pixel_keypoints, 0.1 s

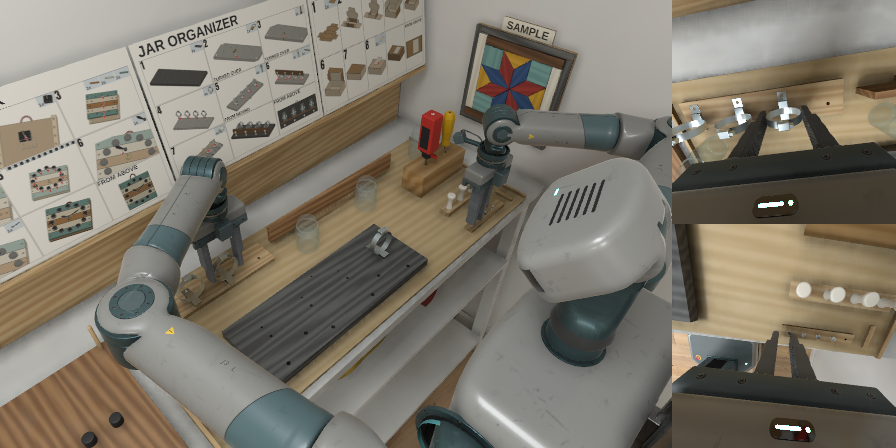R 346 -19 1236, -2 74 67, 73 -45 52, 20. L -249 98 1116, 0 73 68, 72 -47 51, 63. Base. Camera 887, 0 -73 -68

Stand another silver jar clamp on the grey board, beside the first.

R648429500 L380502497402548495375574499 B500500500
